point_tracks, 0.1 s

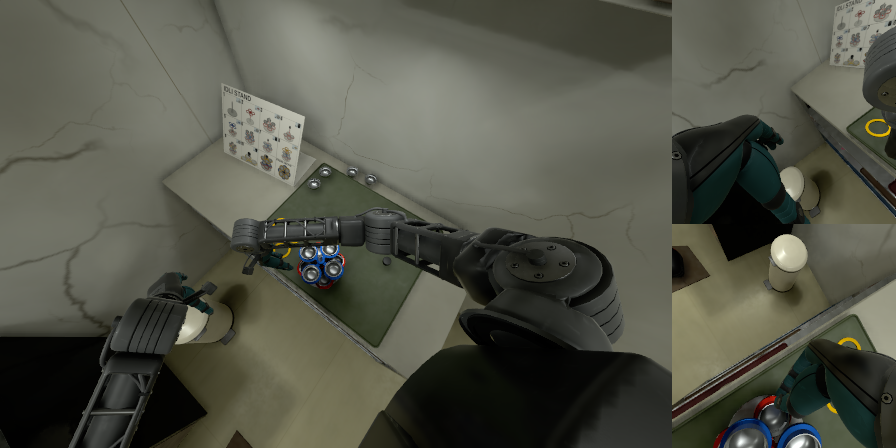R -161 147 755, 72 43 54, -66 18 73, 0, tips 15 40 124, 17 51 125, 6 44 68, -10 42 60. L -346 172 548, 0 45 89, 76 57 -29, 96, tips 15 12 123, 21 -106 124, 4 -106 125, -13 -107 122. Base. Camera 1673, 0 -45 -89
0: (254.5, 253.9, 0.689)
1: (288.7, 266.4, 0.747)
2: (285.7, 266.6, 0.762)
3: (0.015, 0.040, 0.124)
4: (0.017, 0.051, 0.125)
5: (0.006, 0.044, 0.068)
6: (-0.010, 0.042, 0.060)
10: (159.1, 282.7, 0.441)
11: (207.7, 309.7, 0.531)
12: (180.2, 278.0, 0.565)
13: (0.015, 0.012, 0.123)
14: (0.021, -0.106, 0.124)
15: (0.004, -0.106, 0.125)
16: (-0.013, -0.107, 0.122)
base: (0.000, 0.000, 0.000)

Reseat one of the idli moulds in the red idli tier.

0: (254.5, 256.0, 0.665)
1: (289.4, 267.1, 0.730)
2: (286.1, 267.3, 0.744)
3: (0.015, 0.043, 0.123)
4: (0.018, 0.047, 0.124)
5: (0.006, 0.044, 0.069)
10: (159.2, 282.7, 0.441)
11: (207.7, 309.6, 0.531)
12: (180.2, 278.0, 0.565)
